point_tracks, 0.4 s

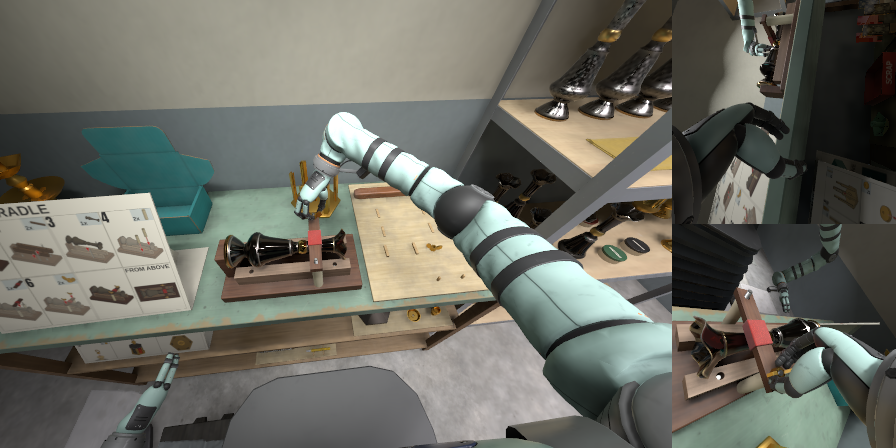R -55 -25 575, -1 64 77, -77 48 -41, 15, tips 12 25 103, 17 49 102, 3 57 103. L -396 337 526, -32 -30 90, -54 84 9, 44, tips 13 -10 104, 17 -67 105, 3 -67 105. Base. Head -6 44. Camera 1384, 1 -64 -77
0: (309.9, 175.7, 0.483)
1: (319.0, 210.2, 0.582)
2: (307.8, 216.5, 0.567)
3: (0.012, 0.025, 0.103)
4: (0.017, 0.049, 0.102)
5: (0.003, 0.057, 0.103)
10: (143.5, 423.4, 0.418)
11: (160.0, 377.4, 0.529)
12: (172.8, 356.1, 0.523)
13: (0.013, -0.010, 0.104)
14: (0.017, -0.067, 0.105)
15: (0.003, -0.067, 0.105)
base: (0.000, 0.000, 0.000)
head: (-0.110, 0.774)

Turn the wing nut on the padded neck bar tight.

0: (308.4, 177.1, 0.478)
1: (316.1, 214.1, 0.572)
2: (308.3, 214.9, 0.570)
3: (0.015, 0.043, 0.098)
4: (0.017, 0.041, 0.101)
5: (0.003, 0.050, 0.102)
10: (143.2, 424.3, 0.417)
11: (159.8, 377.9, 0.528)
12: (172.6, 356.7, 0.522)
base: (0.000, 0.000, 0.001)
